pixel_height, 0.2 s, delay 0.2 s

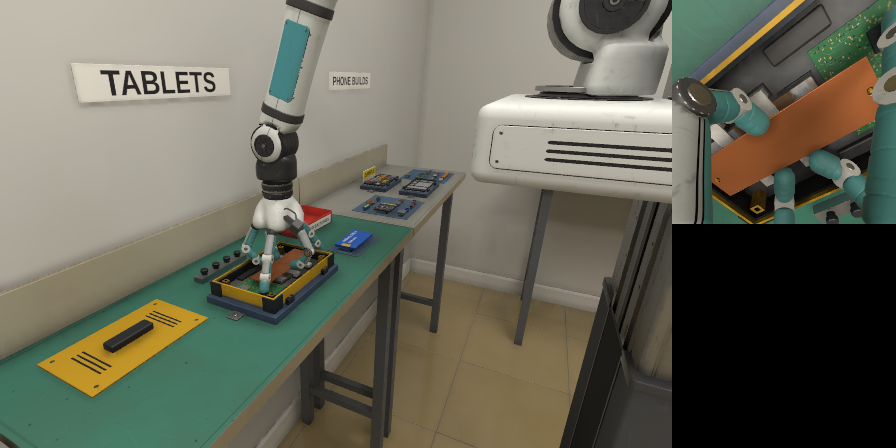R -112 365 737, 0 100 0, -89 0 46, 43, tips 0 -31 132, 102 -33 138, 17 24 132, -17 24 132, -102 -33 138. Base. Camera 401, 0 35 94, 100 -1 0

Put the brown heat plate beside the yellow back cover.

R280263038500500500496t500503499i496501503m500499500r501498499l504501503 B500500500
